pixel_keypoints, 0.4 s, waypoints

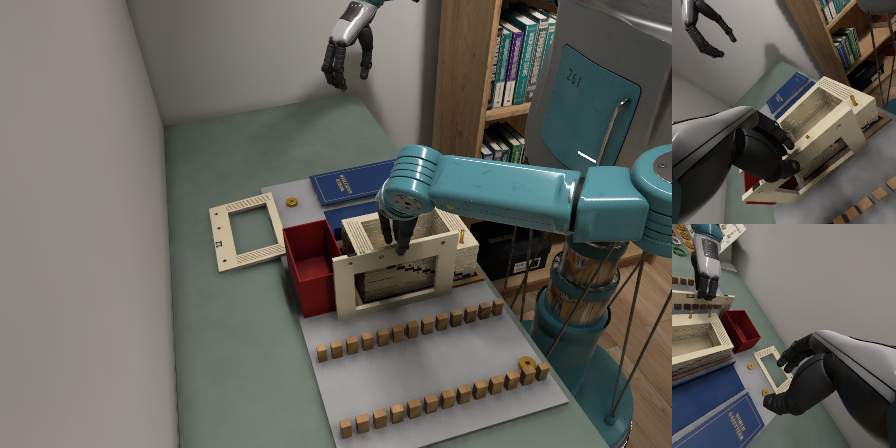R 32 -285 1030, 7 78 62, -77 44 -47, 45, tips 15 17 125, 24 77 125, 7 77 125. L 100 29 869, 6 77 63, 25 60 -76, 17, tips 16 -31 125, 24 -62 125, 6 -63 126. Base. Camera 748, -5 -77 -64

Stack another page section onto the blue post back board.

R512198499537287478508304479t500500500i500500500 L561444510561539515557525503t500492500i500506500m500508500
